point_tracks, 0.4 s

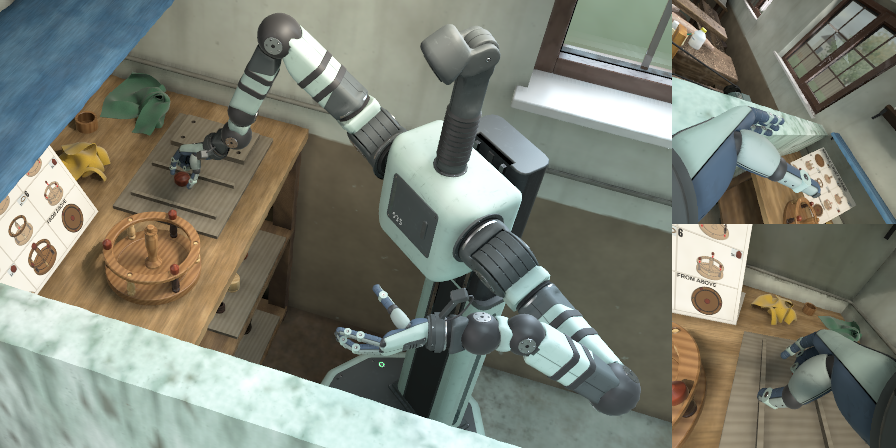R -372 -112 2062, -39 83 40, -70 -55 45, 33, tips 12 8 104, 13 71 105, 6 37 62, -8 34 55. L 40 144 1413, -79 -55 28, 62 -68 39, 81, tips 13 10 103, 18 -89 104, 3 -89 105, -11 -90 102. Base. Camera 1553, 9 -69 -72
0: (197.0, 133.4, 2.015)
1: (187.4, 182.5, 2.050)
2: (173.7, 170.9, 2.074)
3: (0.012, 0.008, 0.104)
4: (0.013, 0.071, 0.105)
5: (0.006, 0.037, 0.062)
6: (-0.008, 0.034, 0.055)
10: (418.3, 353.4, 1.379)
11: (377.3, 288.7, 1.433)
12: (340.4, 332.7, 1.393)
13: (0.013, 0.010, 0.103)
14: (0.018, -0.089, 0.104)
15: (0.003, -0.089, 0.105)
16: (-0.011, -0.090, 0.102)
base: (0.000, 0.000, 0.000)

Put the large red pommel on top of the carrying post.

0: (200.2, 116.5, 2.090)
1: (193.4, 165.1, 2.124)
2: (178.0, 155.2, 2.144)
5: (0.006, 0.037, 0.061)
6: (-0.008, 0.033, 0.055)
10: (418.4, 353.5, 1.379)
11: (377.4, 288.7, 1.433)
12: (340.5, 332.8, 1.393)
